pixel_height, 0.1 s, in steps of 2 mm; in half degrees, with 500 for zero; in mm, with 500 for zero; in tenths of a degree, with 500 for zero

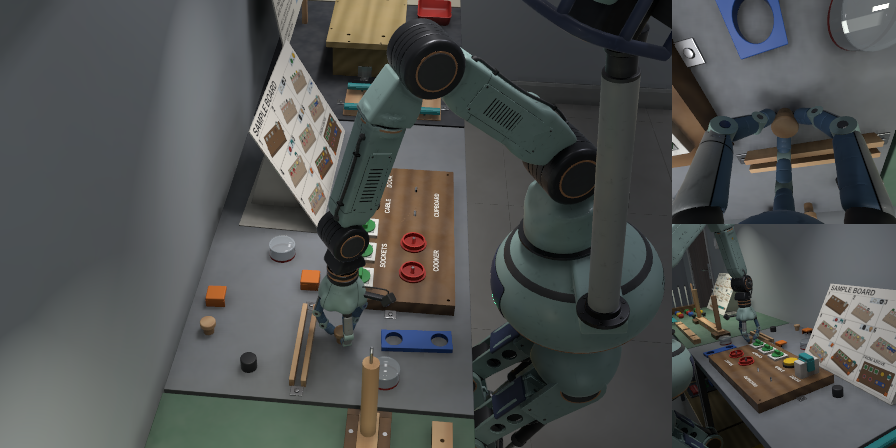R 17 1203 1104, 0 100 0, -74 1 -67, 26, tips 0 -20 146, 19 11 146, -19 11 147. Base. Camera 1982, 0 64 77, 100 0 0

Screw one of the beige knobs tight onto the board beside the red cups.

R341327392500500500485t500510496i487493494m512493494
